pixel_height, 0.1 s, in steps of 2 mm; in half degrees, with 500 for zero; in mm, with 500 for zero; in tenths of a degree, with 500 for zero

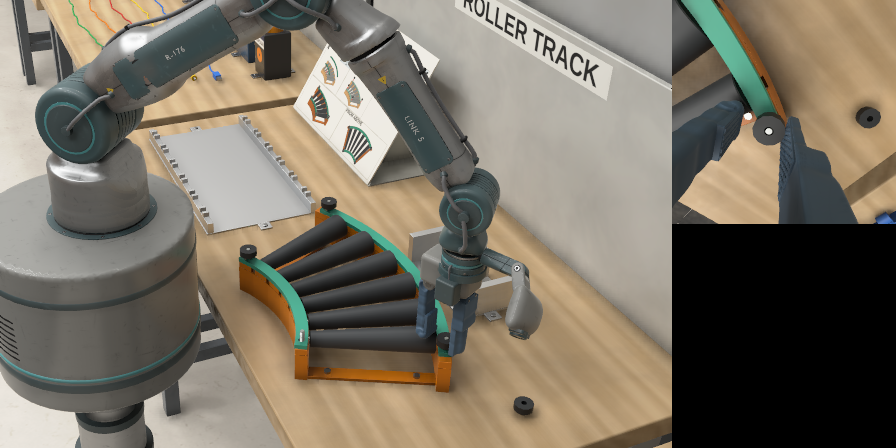R 202 904 1130, 0 100 0, 77 0 -64, 40. Base. Camera 1838, 1 52 85, 100 -3 0

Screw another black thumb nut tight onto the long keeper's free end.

R453342467501501501499 B500500500
